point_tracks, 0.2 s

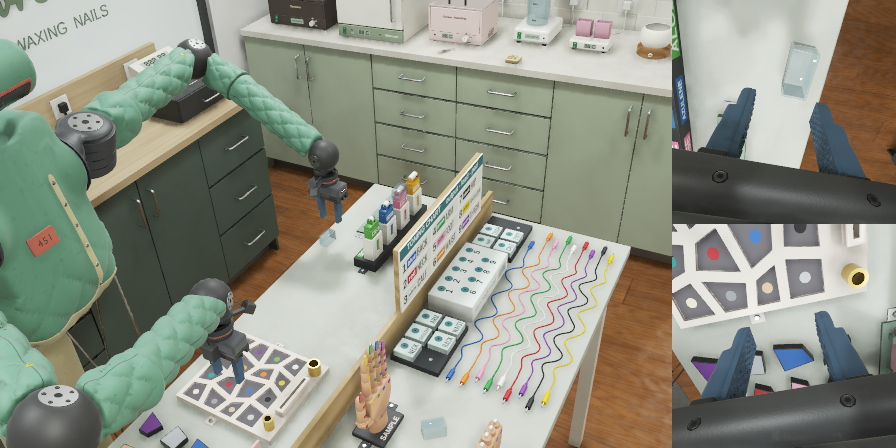R -233 323 1498, 8 82 57, 85 24 -47, 50. L -15 -24 2053, 9 82 57, -81 -27 52, 46. Base. Camera 1246, -9 -82 -57
0: (217.7, 331.3, 1.430)
1: (215.2, 366.2, 1.514)
2: (240.5, 377.0, 1.481)
10: (325.8, 180.9, 1.985)
11: (321.0, 212.1, 2.071)
12: (338.8, 218.1, 2.036)
base: (0.000, 0.000, 0.000)

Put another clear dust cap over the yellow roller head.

0: (217.7, 331.0, 1.429)
1: (215.2, 365.9, 1.514)
2: (240.5, 376.7, 1.481)
10: (322.0, 189.2, 2.000)
11: (317.1, 220.0, 2.085)
12: (334.7, 226.2, 2.050)
